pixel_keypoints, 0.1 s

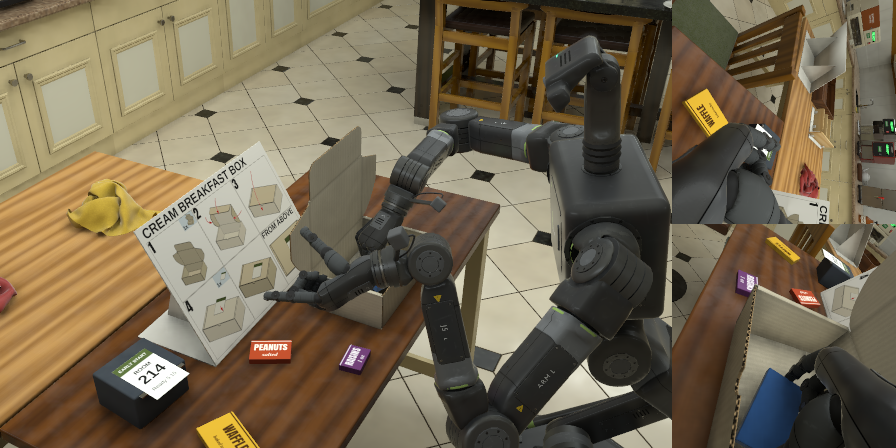R 97 108 1587, 4 88 48, -76 34 -56, 55, tips 15 -2 124, 15 92 125, 6 43 65, -10 41 57, -22 40 52. L -74 65 1151, -85 -36 39, 47 -85 25, 72, tips 15 12 123, 16 -105 124, 6 -44 74, -10 -40 66, -22 -39 60. Base. Camera 969, -1 -85 -53

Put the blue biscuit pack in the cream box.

R540503496552569491528581501t500513501i500485500m500501499r500500499l500501499 L517605500465525500439595501t500500500i500500500m500500501r500500500l500500500 B500500500
